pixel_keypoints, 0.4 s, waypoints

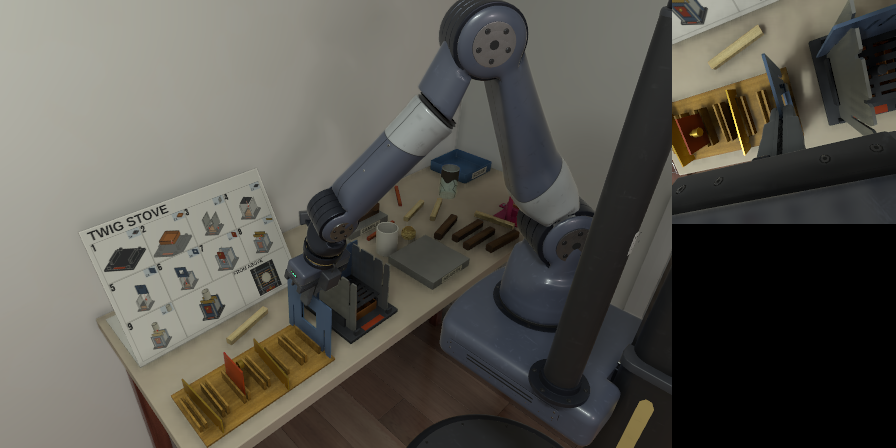R -53 140 935, -22 69 69, 75 -34 57, 2. Base. Camera 748, -1 -84 -54

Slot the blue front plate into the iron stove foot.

R490459430476530445484527439
